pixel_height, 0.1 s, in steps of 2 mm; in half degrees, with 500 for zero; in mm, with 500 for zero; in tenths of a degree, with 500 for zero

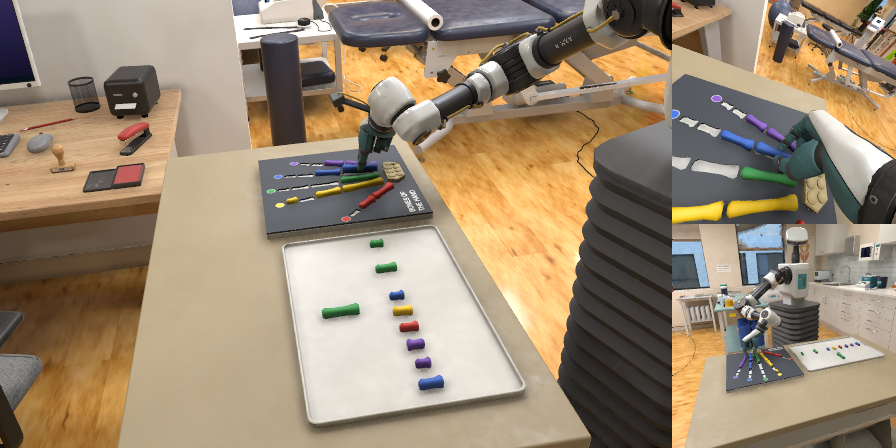R 22 617 1263, -26 97 2, 6 -1 100, 1, tips 15 35 124, 16 57 125, 7 45 63, -10 42 56, -22 42 51. Base. Camera 1458, -3 52 85, 100 6 0

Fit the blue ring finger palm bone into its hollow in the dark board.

R360163419500501500499t501510497i501490497m500500500r500500500l500500500 B500500500
